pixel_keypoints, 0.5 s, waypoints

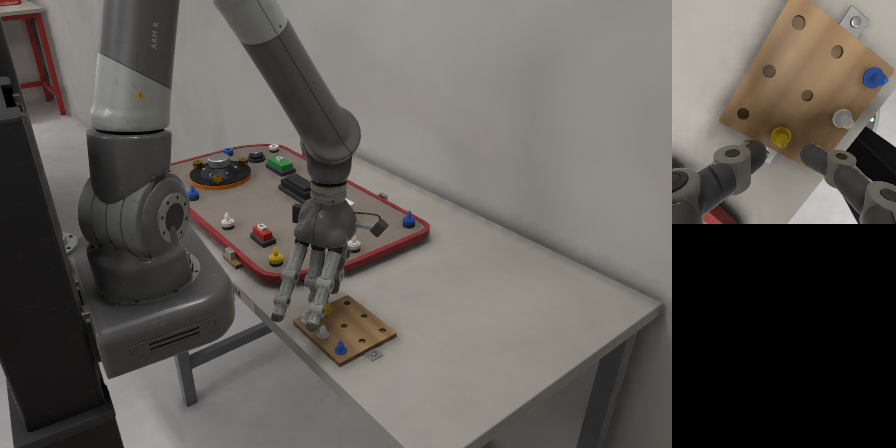R -16 117 1024, -2 91 40, -40 36 -84, 28, tips 0 -27 175, 30 123 159, 0 24 178, -30 124 157. Base. Camera 1516, -2 -87 -48

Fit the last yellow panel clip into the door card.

R491520510494603503486616515t500507500i500502498m500492500r500500500
